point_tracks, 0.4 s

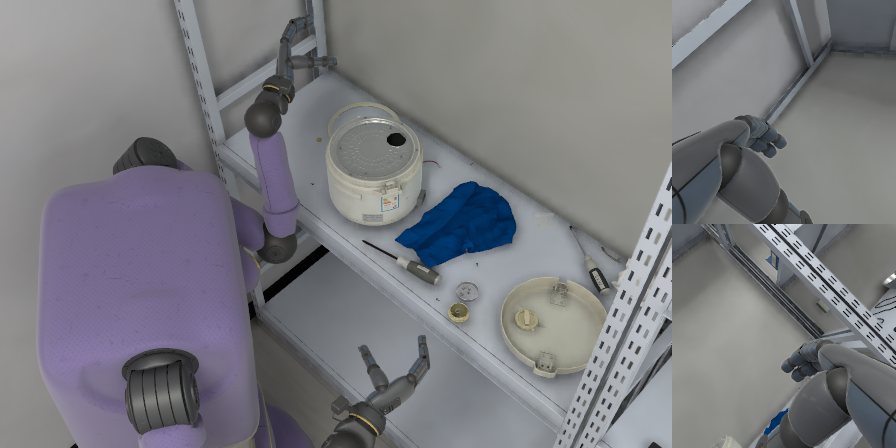R 100 217 1354, -4 -79 62, 99 -12 -9, 83, tips 17 -11 104, 26 92 107, 7 92 107. L -34 -366 1559, 87 -43 23, 48 84 -25, 83, tips 17 11 104, 26 -92 107, 7 -92 107. Camera 1445, -6 -62 -79
0: (398.2, 412.0, 1.280)
1: (363.0, 350.5, 1.359)
2: (421.6, 344.4, 1.350)
3: (0.017, -0.011, 0.104)
4: (0.026, 0.092, 0.107)
5: (0.007, 0.092, 0.107)
10: (264.5, 63.5, 1.531)
11: (330.3, 60.7, 1.546)
12: (306.0, 20.8, 1.572)
13: (0.017, 0.011, 0.104)
14: (0.026, -0.092, 0.107)
15: (0.007, -0.092, 0.107)

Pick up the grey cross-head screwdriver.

0: (398.4, 412.0, 1.281)
1: (363.1, 350.5, 1.359)
2: (421.8, 344.5, 1.350)
10: (284.7, 64.1, 1.483)
11: (352.5, 72.7, 1.477)
12: (338.5, 25.1, 1.500)
